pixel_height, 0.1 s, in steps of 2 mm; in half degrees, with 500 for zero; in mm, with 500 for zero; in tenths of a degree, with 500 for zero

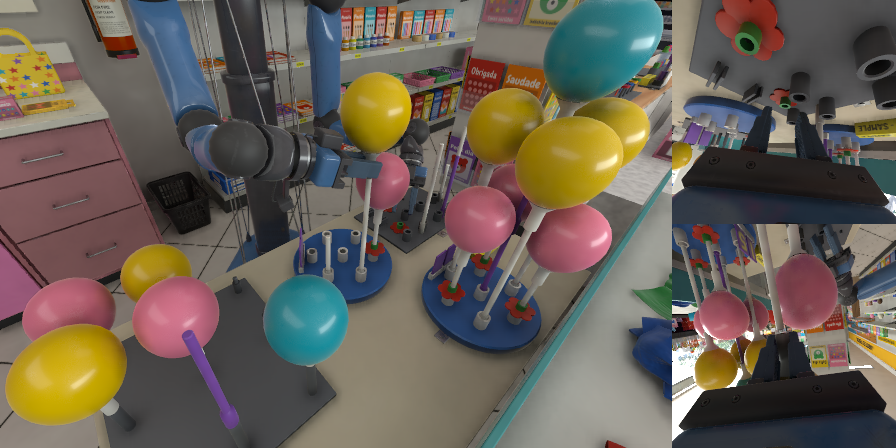R 60 245 476, 84 33 44, -47 0 88, 17. L 194 495 703, -17 76 -62, 97 0 -25, 34. Base. Camera 1314, 1 62 79, 100 -1 0

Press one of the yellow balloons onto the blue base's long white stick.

R368168532500500500483 L401215402500500500500 B500500500
